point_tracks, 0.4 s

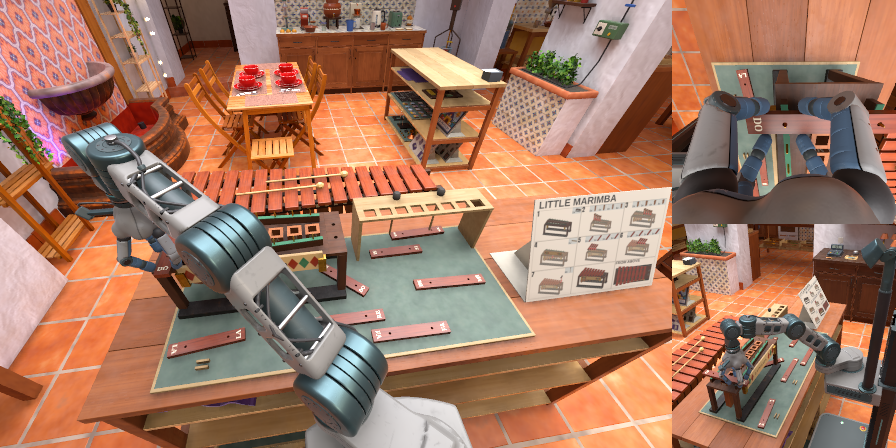R -387 69 634, 0 73 68, 61 -54 58, 58, tips 0 -38 157, 38 0 157, 0 38 157, -39 0 158. Base. Head -8 43. Camera 723, 0 -73 -68
0: (140.3, 213.5, 0.552)
1: (148.3, 264.0, 0.611)
2: (181.2, 243.3, 0.657)
3: (0.000, -0.038, 0.157)
4: (0.038, 0.000, 0.157)
5: (0.000, 0.038, 0.157)
6: (-0.039, 0.000, 0.158)
base: (0.000, 0.000, 0.000)
head: (-0.138, 0.749)

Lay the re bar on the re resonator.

0: (141.2, 204.1, 0.534)
1: (147.1, 258.5, 0.590)
2: (185.2, 235.0, 0.641)
3: (0.000, -0.043, 0.157)
4: (0.044, 0.000, 0.157)
5: (0.000, 0.043, 0.157)
6: (-0.044, 0.000, 0.158)
